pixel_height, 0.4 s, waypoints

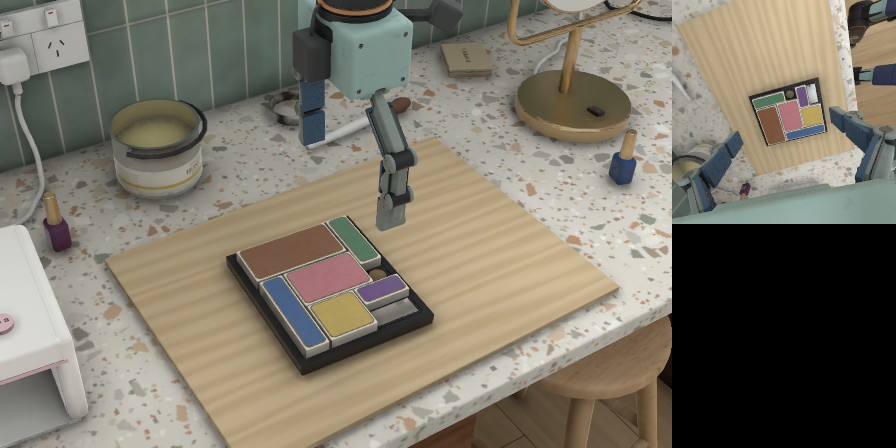R 23 544 712, 0 100 0, 48 0 -87, 138. Camera 682, 1 64 77, 100 -2 0

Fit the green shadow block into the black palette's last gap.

R344175153499500500500
